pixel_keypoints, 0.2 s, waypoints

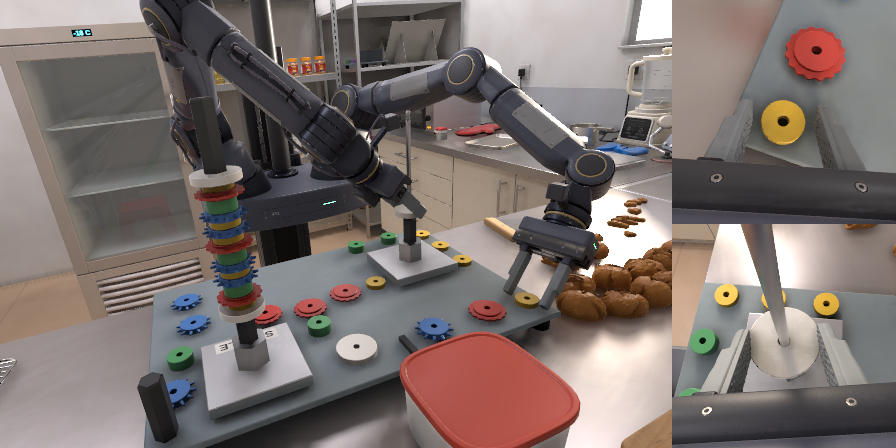R 134 -32 757, 66 47 59, 53 27 -81, 53. L 306 111 647, -51 85 -12, -60 -25 76, 50. Base. Camera 1213, -8 -93 -36

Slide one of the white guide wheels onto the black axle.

R531427504559472499582485509 L722507500
